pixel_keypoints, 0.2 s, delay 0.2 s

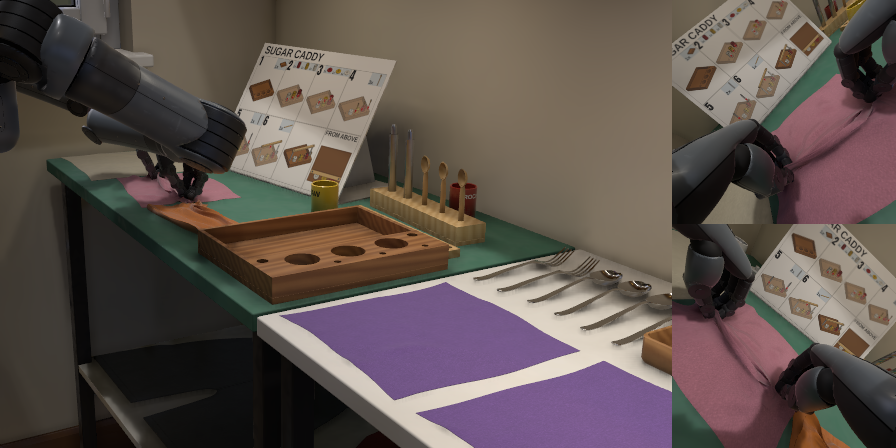R -304 -61 1746, -1 96 28, 77 -17 62, 0, tips 16 57 118, 25 60 124, 6 61 123, -14 58 121. L -377 -107 1896, -2 96 29, -93 9 -37, 0, tips 18 -43 122, 25 -58 123, 6 -51 125, -13 -51 121. Base. Camera 1264, 2 -96 -29

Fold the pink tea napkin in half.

R340361501t501490505i500503501m500497502r500494500 L319338501315424500327422501t504467481i499515493m500513494r500500500 B500500500
